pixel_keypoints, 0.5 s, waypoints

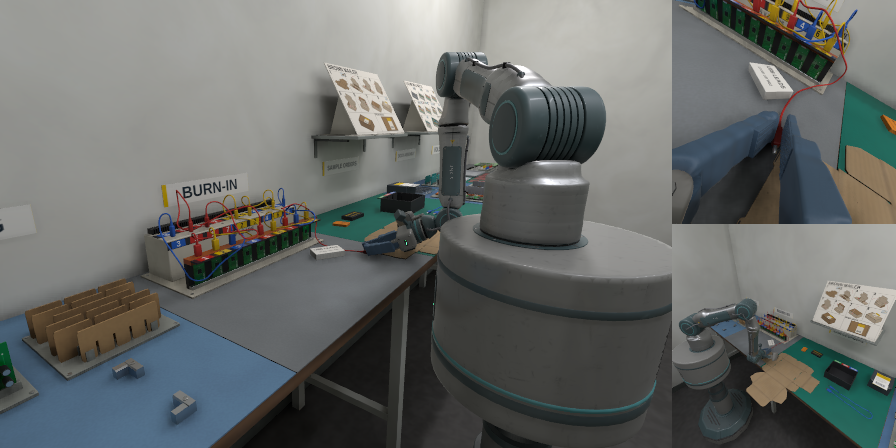R 94 70 1088, -89 32 33, 21 -35 91, 8. Base. Camera 1177, 0 -96 -27

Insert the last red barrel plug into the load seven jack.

R571513483532533490534530483 B500500500
